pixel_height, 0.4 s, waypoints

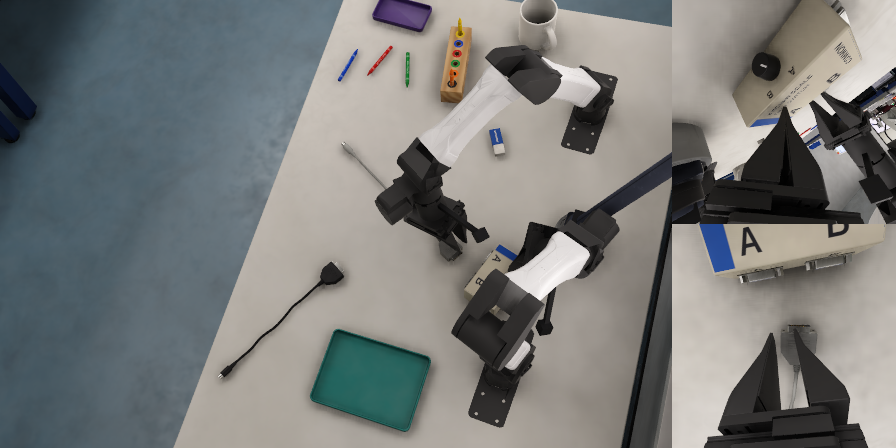R 15 1626 690, 16 97 -19, -61 -5 -79, 21. L 110 1599 618, -48 73 48, -82 -57 3, 0. Camera 1658, -13 90 41, 99 14 0

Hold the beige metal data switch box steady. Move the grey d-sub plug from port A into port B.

R453242038498512495539
